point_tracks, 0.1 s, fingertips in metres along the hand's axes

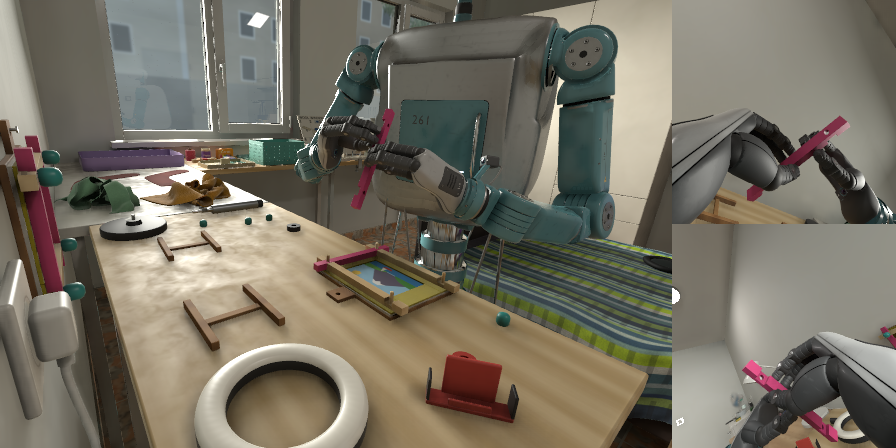R 64 -141 572, 80 21 -56, -50 -29 -82, 10, tips 14 34 124, 24 59 125, 6 60 125. L 67 -100 557, -82 -23 53, 47 26 84, 11, tips 15 -35 124, 24 -61 125, 6 -61 125. Base. Camera 275, 4 -95 -30
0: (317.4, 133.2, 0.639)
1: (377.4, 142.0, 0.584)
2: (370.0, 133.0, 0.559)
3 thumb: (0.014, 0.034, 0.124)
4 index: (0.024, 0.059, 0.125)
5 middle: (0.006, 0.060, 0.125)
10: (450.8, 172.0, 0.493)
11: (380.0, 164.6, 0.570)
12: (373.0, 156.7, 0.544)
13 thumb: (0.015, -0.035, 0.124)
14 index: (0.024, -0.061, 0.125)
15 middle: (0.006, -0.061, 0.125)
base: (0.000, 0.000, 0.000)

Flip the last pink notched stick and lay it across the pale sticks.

0: (317.2, 133.1, 0.640)
1: (376.8, 141.6, 0.584)
2: (369.9, 133.3, 0.561)
3 thumb: (0.014, 0.035, 0.124)
10: (451.0, 171.9, 0.493)
11: (378.9, 163.2, 0.565)
12: (374.4, 158.0, 0.548)
13 thumb: (0.016, -0.040, 0.122)
14 index: (0.023, -0.060, 0.124)
15 middle: (0.006, -0.058, 0.124)
